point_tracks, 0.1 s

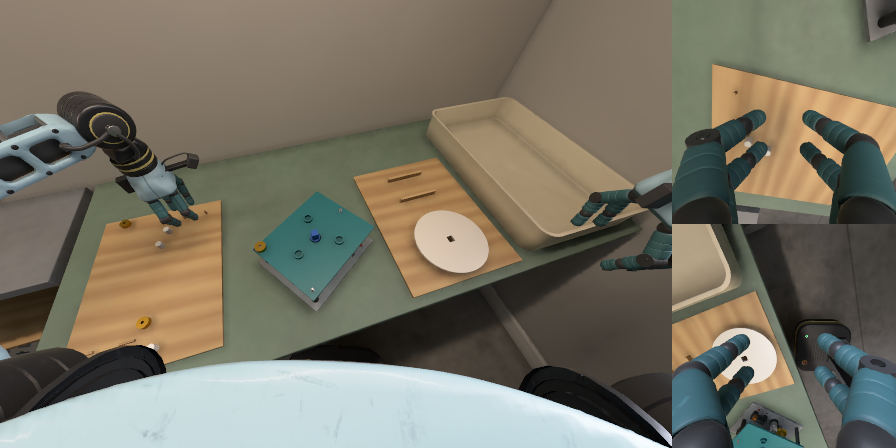R 432 26 356, 1 55 84, -3 84 -55, 63, tips 19 -40 131, 19 40 131, -19 40 131, -19 -40 131. L -354 -31 517, 0 55 83, 49 73 -48, 34, tips 18 25 132, 19 -25 131, -19 -25 131, -19 25 131. Base. Camera 1351, 0 -55 -84
0: (712.1, 188.5, 0.256)
1: (590.9, 218.0, 0.379)
2: (624.2, 264.2, 0.334)
3: (0.019, -0.040, 0.131)
4: (0.019, 0.040, 0.131)
5: (-0.019, 0.040, 0.131)
6: (-0.019, -0.040, 0.131)
10: (145.3, 170.8, 0.418)
11: (183.7, 218.0, 0.504)
12: (180.1, 201.7, 0.530)
13: (0.018, 0.025, 0.132)
14: (0.019, -0.025, 0.131)
15: (-0.019, -0.025, 0.131)
16: (-0.019, 0.025, 0.131)
base: (0.000, 0.000, 0.000)

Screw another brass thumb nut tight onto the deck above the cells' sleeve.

0: (712.0, 188.5, 0.256)
1: (590.8, 217.8, 0.379)
2: (624.4, 264.4, 0.333)
3: (0.019, -0.041, 0.131)
5: (-0.019, 0.041, 0.131)
10: (132.2, 174.6, 0.424)
11: (176.4, 218.5, 0.514)
12: (165.5, 206.3, 0.534)
16: (-0.019, 0.025, 0.132)
